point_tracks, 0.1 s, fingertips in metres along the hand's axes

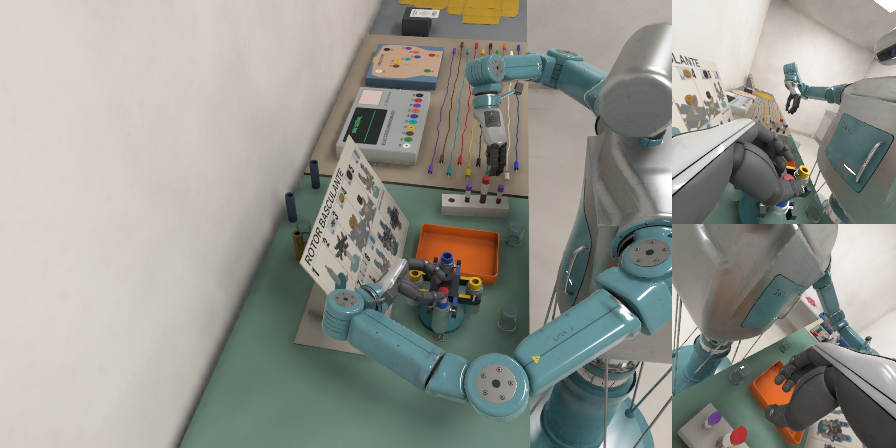R 374 -140 1357, 7 76 64, -1 64 -77, 29, tips 15 25 124, 24 69 126, 7 69 125. L 198 120 1098, 93 25 28, 0 74 -67, 25, tips 14 -27 124, 24 -68 125, 7 -67 125. Base. Camera 1020, -6 -73 -68
0: (496.7, 120.6, 1.280)
1: (489.0, 159.1, 1.375)
2: (493.2, 170.5, 1.338)
3 thumb: (0.015, 0.025, 0.124)
4 index: (0.024, 0.069, 0.126)
5 middle: (0.007, 0.069, 0.125)
10: (380.9, 270.6, 1.065)
11: (438.2, 294.4, 1.083)
12: (435.4, 275.4, 1.113)
13 thumb: (0.014, -0.027, 0.124)
14 index: (0.024, -0.068, 0.125)
15 middle: (0.007, -0.067, 0.125)
base: (0.000, 0.000, 0.000)

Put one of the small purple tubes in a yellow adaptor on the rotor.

0: (500.6, 126.2, 1.300)
1: (491.4, 163.4, 1.396)
2: (498.9, 174.6, 1.359)
4 index: (0.024, 0.069, 0.125)
5 middle: (0.006, 0.068, 0.125)
10: (376.9, 277.0, 1.046)
11: (435.3, 301.2, 1.064)
12: (432.5, 281.3, 1.095)
13 thumb: (0.015, -0.026, 0.124)
15 middle: (0.006, -0.068, 0.126)
